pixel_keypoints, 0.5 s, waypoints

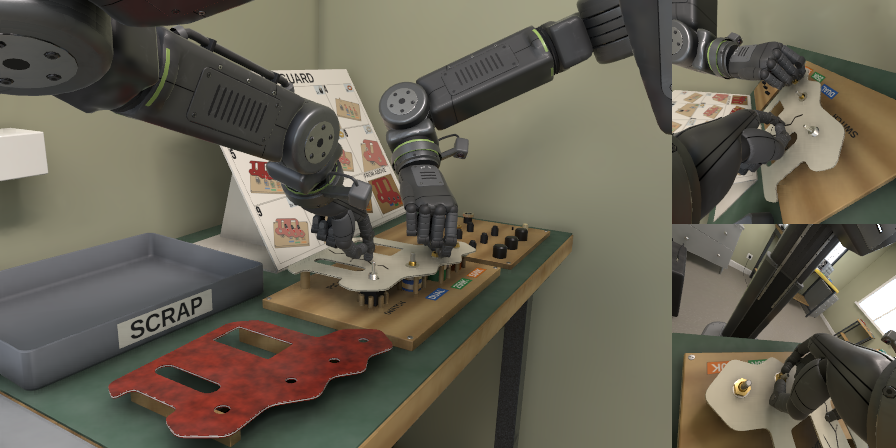R 129 41 769, 0 98 20, 18 19 -96, 4, tips 15 27 90, 16 49 92, 5 37 55, -8 35 49, -18 34 44. L 3 51 714, -9 92 37, -52 27 -81, 0, tips 27 -66 80, 24 -92 102, 5 -33 54, -8 -32 50, -19 -32 46. Base. Camera 273, 1 -96 -26

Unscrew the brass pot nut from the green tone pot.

R599409501593545504603552499t500499500i500502500m500500500r500500500l500500500 L513433508494582498505573504t500500500i499525505m500500500r500500500l500500500 B500500500
